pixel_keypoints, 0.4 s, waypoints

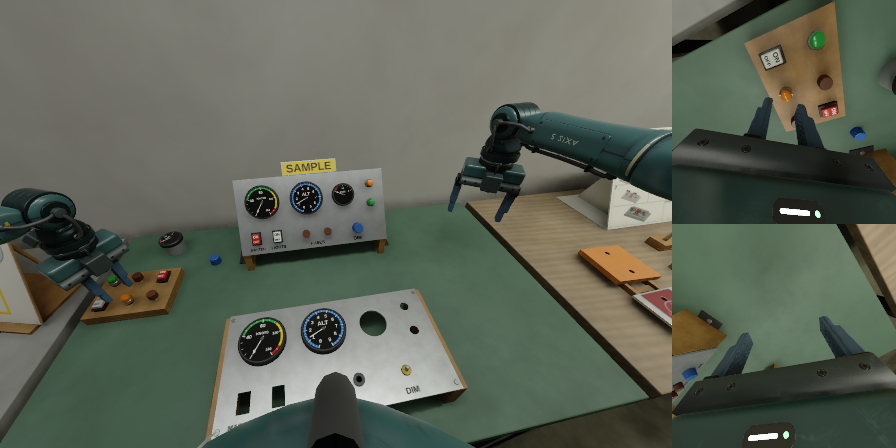R 334 -32 596, 0 77 63, 92 25 -30, 94. L -468 137 526, 1 77 64, 41 -58 70, 32. Base. Head 0 40. Camera 524, 0 -77 -64

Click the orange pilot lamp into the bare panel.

R657410500 L243538510292582510267611511 B500500500
